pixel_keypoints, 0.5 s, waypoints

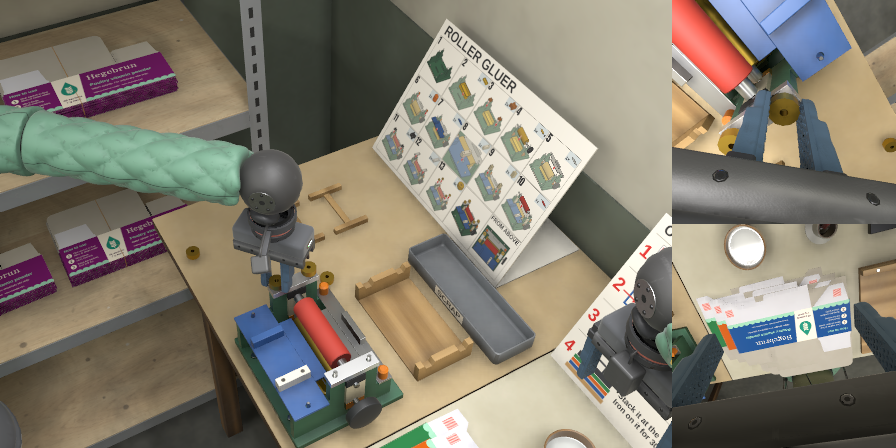R 325 207 911, -1 69 72, 49 64 -60, 110. L -92 86 1243, -1 69 73, -93 -27 24, 23. Base. Camera 1103, 1 -69 -73

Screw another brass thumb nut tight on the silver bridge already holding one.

R816680500 L437502500438574501442589499 B500500500
